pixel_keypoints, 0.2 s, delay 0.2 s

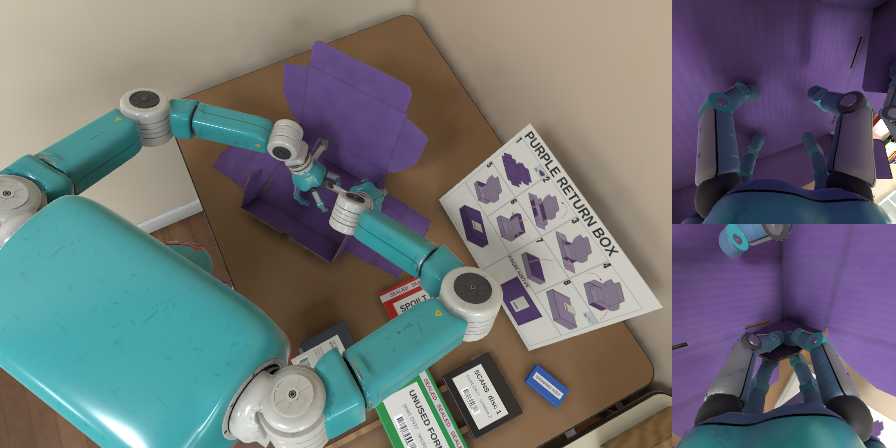R 93 -75 1034, 31 -25 92, 89 -26 -37, 3, tips 0 -8 123, 8 0 122, 0 8 123, -7 0 123. L -34 -73 1073, 36 51 78, 92 -35 -19, 73, tips 0 42 123, 41 0 123, 0 -44 123, -41 0 123. Base. Camera 1018, -1 -33 -94

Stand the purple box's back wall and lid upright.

R523472510532458508539456511t500512493i486500492m500482489r517500490 L466417513503446511466469514t500498500i504500500m500487501r502500500 B500500500
